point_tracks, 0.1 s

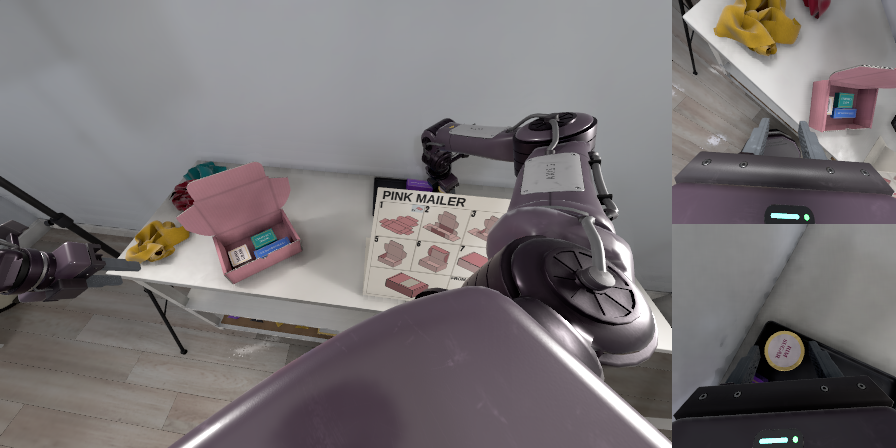R 407 -130 839, 50 34 80, 39 73 -56, 68. L -454 106 479, 20 24 95, 81 -59 -2, 41. Base. Head -33 53. Camera 612, 0 -60 -80
0: (439.5, 171.5, 0.743)
1: (436.3, 180.8, 0.863)
2: (451.7, 196.1, 0.814)
10: (41.7, 270.5, 0.365)
11: (133.8, 264.1, 0.478)
12: (111.5, 280.7, 0.480)
base: (0.000, 0.000, 0.000)
head: (-0.571, 0.918)

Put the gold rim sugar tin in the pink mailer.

0: (439.6, 171.5, 0.744)
1: (438.6, 183.2, 0.856)
2: (449.2, 193.6, 0.822)
10: (42.0, 270.4, 0.365)
11: (134.0, 264.0, 0.479)
12: (111.7, 280.6, 0.480)
head: (-0.569, 0.918)
